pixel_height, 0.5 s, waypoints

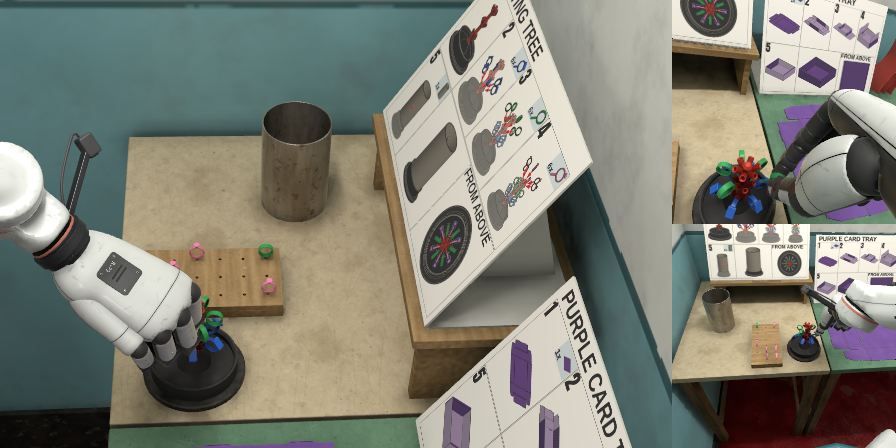R -132 1033 876, 17 95 25, 87 -3 -48, 0, tips 21 58 177, 23 76 178, 9 62 96, -14 59 85, -31 57 77. Base. Camera 1157, 4 69 72, 100 -6 0

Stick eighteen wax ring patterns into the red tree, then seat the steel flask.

R174328122505501498501t501505498i500496499m500500500r500500500l500500500 B500500500
